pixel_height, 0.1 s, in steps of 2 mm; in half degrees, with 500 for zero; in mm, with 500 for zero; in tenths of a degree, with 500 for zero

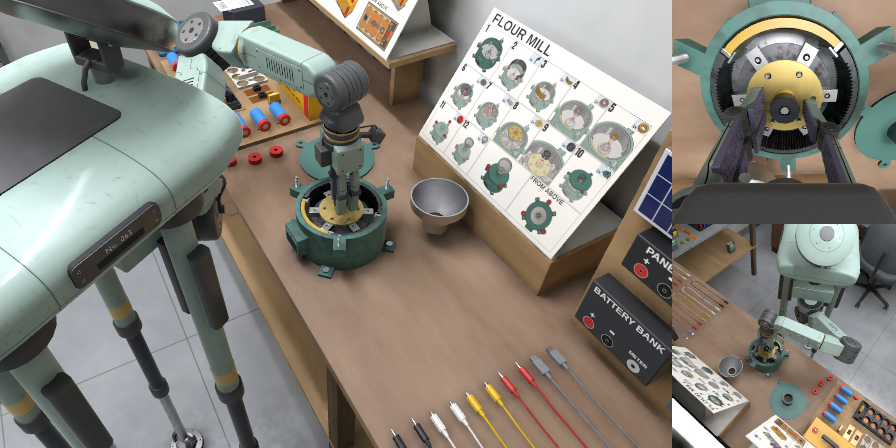R 7 733 794, 0 100 0, -42 0 91, 40. Base. Camera 1651, 0 71 70, 100 0 0

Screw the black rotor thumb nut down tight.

R340195459500445500500
